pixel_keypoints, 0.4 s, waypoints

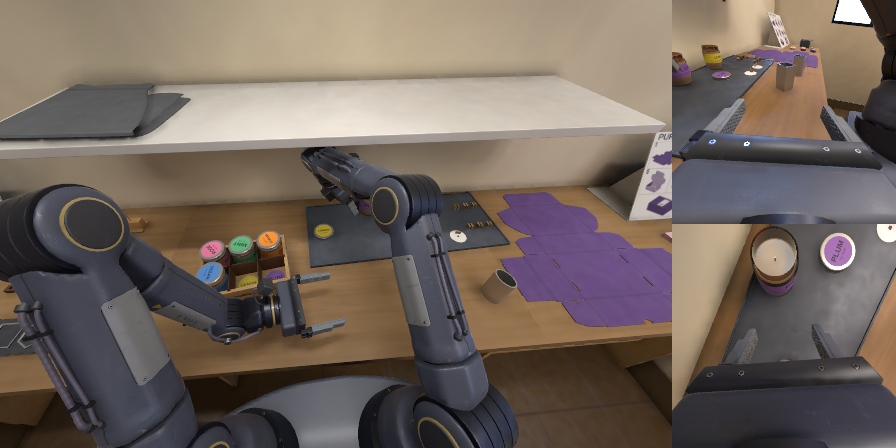R 35 -65 807, 37 49 79, 56 56 -61, 79. L -10 173 569, 95 -11 30, 29 69 -66, 110. Base. Head -8 46. Camera 636, 0 -69 -73

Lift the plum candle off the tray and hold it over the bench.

R521408527526429523542453524 L443625500 B500500500 E501500
